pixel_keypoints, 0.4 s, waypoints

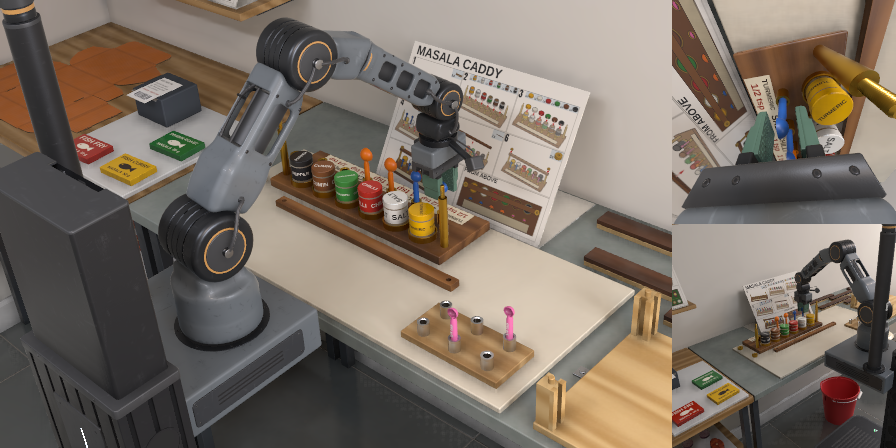R 196 -69 1868, 10 83 55, -70 45 -55, 30. Base. Camera 1096, -9 -83 -55

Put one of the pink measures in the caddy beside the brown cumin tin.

R609340484620417485602434485 B500500500
